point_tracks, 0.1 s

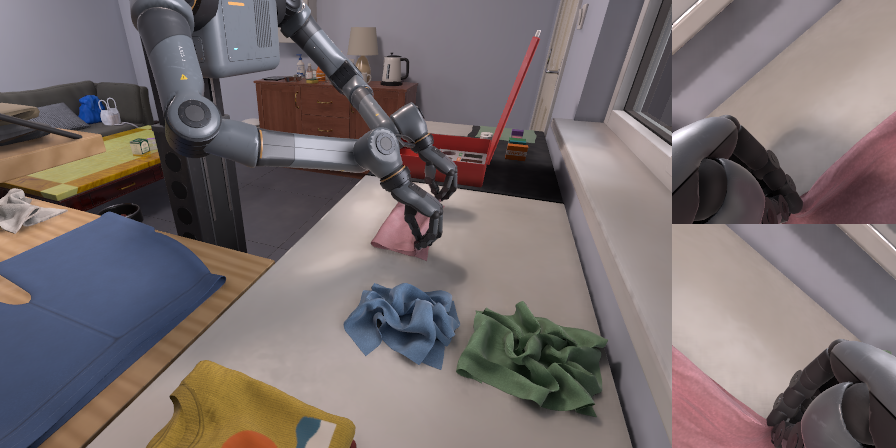R 185 31 804, 0 88 47, 92 18 -34, 0, tips 16 46 120, 24 55 124, 6 55 124, -13 50 121. L 277 -76 1004, 0 89 46, -89 -21 39, 0, tips 13 -51 119, 24 -48 122, 6 -58 125, -13 -50 121. Base. Camera 1199, 0 -88 -47
0: (425.2, 186.2, 0.748)
1: (414.4, 236.0, 0.808)
2: (423.5, 237.8, 0.801)
3: (0.016, 0.046, 0.120)
4: (0.024, 0.055, 0.124)
5: (0.006, 0.055, 0.124)
6: (-0.013, 0.050, 0.121)
10: (441.9, 152.6, 0.949)
11: (432.2, 194.6, 1.008)
12: (439.5, 195.9, 1.001)
13: (0.013, -0.051, 0.119)
14: (0.024, -0.048, 0.122)
15: (0.006, -0.058, 0.125)
16: (-0.013, -0.050, 0.121)
base: (0.000, 0.000, 0.000)

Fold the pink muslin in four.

0: (423.4, 189.7, 0.754)
1: (412.8, 239.0, 0.813)
2: (421.8, 240.7, 0.806)
3: (0.022, 0.072, 0.106)
4: (0.022, 0.038, 0.115)
5: (0.006, 0.046, 0.120)
10: (440.4, 155.5, 0.955)
11: (430.9, 197.2, 1.013)
12: (438.2, 198.5, 1.006)
13: (0.021, -0.073, 0.106)
14: (0.023, -0.035, 0.115)
15: (0.006, -0.046, 0.119)
